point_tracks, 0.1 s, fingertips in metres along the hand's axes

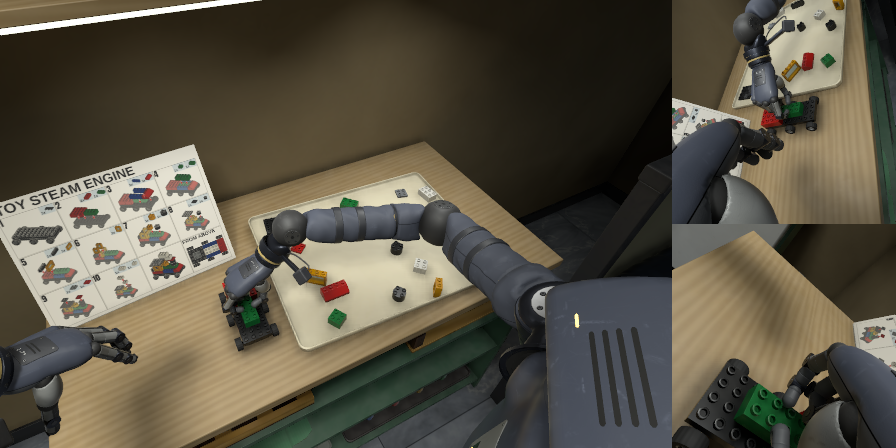R -194 185 894, -10 72 69, -88 26 -40, 8, tips 18 31 106, 18 62 108, 7 44 65, -10 42 57, -21 41 52. L -335 226 562, -2 71 71, -53 59 -60, 96, tips 15 12 123, 21 -106 124, 4 -106 125, -13 -107 122, -28 -104 102. Base. Camera 818, 2 -71 -71
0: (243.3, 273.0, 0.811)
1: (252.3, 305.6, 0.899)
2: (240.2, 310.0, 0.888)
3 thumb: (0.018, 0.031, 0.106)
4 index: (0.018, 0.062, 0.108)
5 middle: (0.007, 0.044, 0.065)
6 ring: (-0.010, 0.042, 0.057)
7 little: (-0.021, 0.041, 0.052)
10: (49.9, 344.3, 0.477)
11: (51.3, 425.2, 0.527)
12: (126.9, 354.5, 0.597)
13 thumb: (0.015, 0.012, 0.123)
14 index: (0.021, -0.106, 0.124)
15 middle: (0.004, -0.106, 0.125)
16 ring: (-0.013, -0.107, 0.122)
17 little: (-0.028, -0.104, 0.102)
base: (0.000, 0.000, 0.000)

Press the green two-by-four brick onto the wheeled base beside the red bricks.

0: (243.4, 273.6, 0.813)
1: (250.8, 306.7, 0.899)
2: (242.0, 309.9, 0.891)
3 thumb: (0.018, 0.034, 0.105)
4 index: (0.019, 0.057, 0.106)
10: (49.8, 344.3, 0.477)
11: (51.2, 425.2, 0.527)
12: (126.8, 354.4, 0.597)
